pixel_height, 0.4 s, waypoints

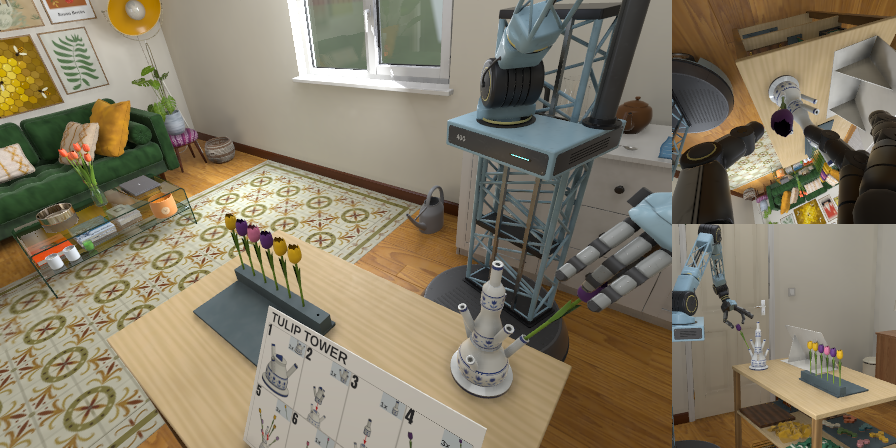R 413 480 488, -49 87 9, -75 -36 -56, 54, tips 0 -39 175, 30 113 166, 0 38 178, -30 111 167. Base. Camera 776, -6 54 84, 99 11 0

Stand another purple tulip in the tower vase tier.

R575241357498500493508t500496500i500511492m500503500r500512490 B500500500
